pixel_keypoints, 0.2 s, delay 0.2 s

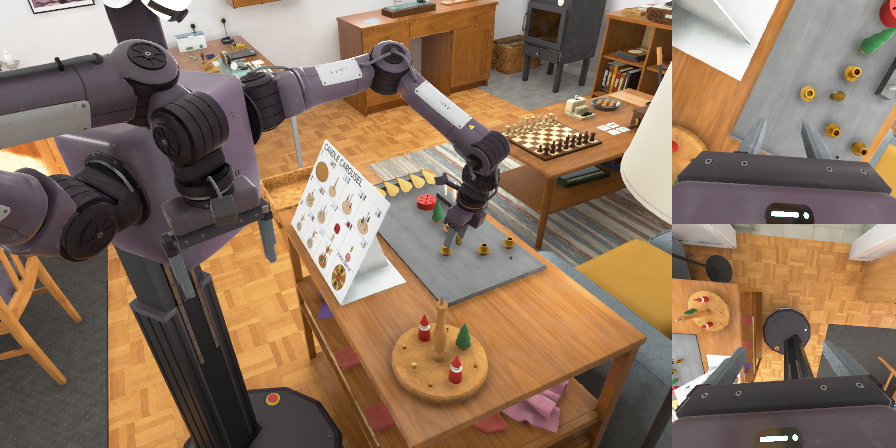R -146 62 651, 9 82 57, -85 36 -39, 110. L 306 35 1212, -10 70 71, 71 -46 54, 50. Base. Camera 1651, -9 -82 -57

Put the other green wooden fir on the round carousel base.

R373455500 L623442569620482564603498569 B500500500
